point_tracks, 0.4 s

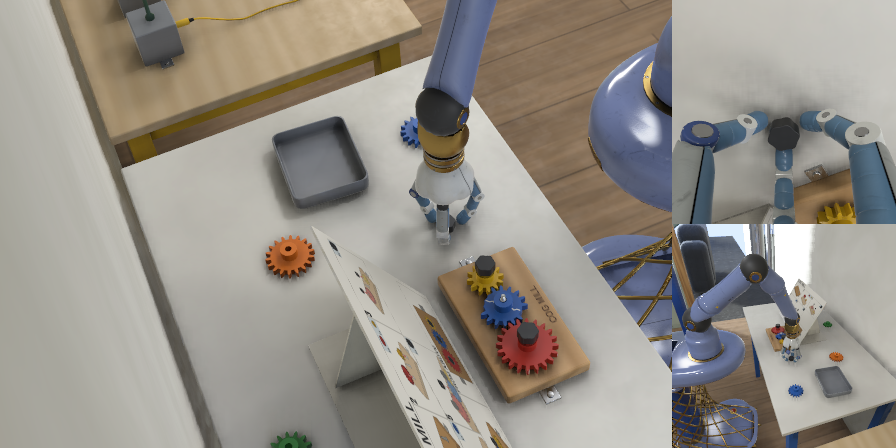R 174 -2 1632, 10 63 77, 78 43 -46, 35, tips 0 -26 146, 22 13 146, -22 12 147. Base. Camera 1300, -11 -62 -78
0: (443.5, 171.0, 1.539)
1: (431.1, 214.2, 1.644)
2: (459.8, 229.3, 1.619)
3: (0.000, -0.026, 0.146)
4: (0.022, 0.013, 0.146)
5: (-0.022, 0.012, 0.147)
base: (0.000, 0.000, 0.000)

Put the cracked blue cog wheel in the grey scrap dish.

0: (443.2, 166.8, 1.532)
1: (429.1, 209.5, 1.638)
2: (461.2, 226.4, 1.610)
3: (0.000, -0.028, 0.146)
4: (0.025, 0.014, 0.146)
5: (-0.025, 0.015, 0.147)
